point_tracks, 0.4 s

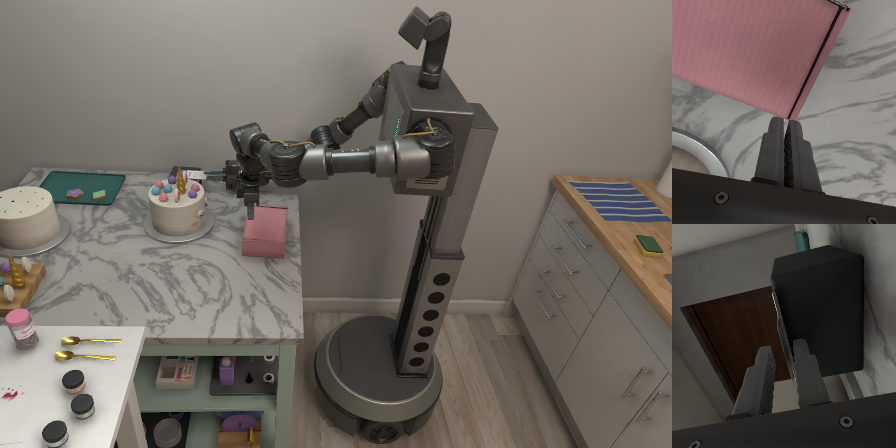R -511 -195 1982, -98 2 -22, -11 80 58, 18. L -282 -30 1655, -10 80 59, 20 59 -78, 3. Base. Camera 1953, 10 -80 -59
0: (236.8, 173.8, 2.008)
1: (205.8, 169.7, 1.971)
2: (206.2, 178.0, 1.993)
10: (249.8, 183.2, 1.585)
11: (250.0, 216.1, 1.646)
12: (249.6, 212.0, 1.664)
base: (0.000, 0.000, 0.000)

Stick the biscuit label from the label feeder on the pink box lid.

0: (236.3, 173.9, 2.007)
1: (205.2, 170.1, 1.972)
2: (205.6, 177.6, 1.992)
10: (249.9, 183.3, 1.584)
11: (250.1, 216.4, 1.645)
12: (249.6, 211.7, 1.665)
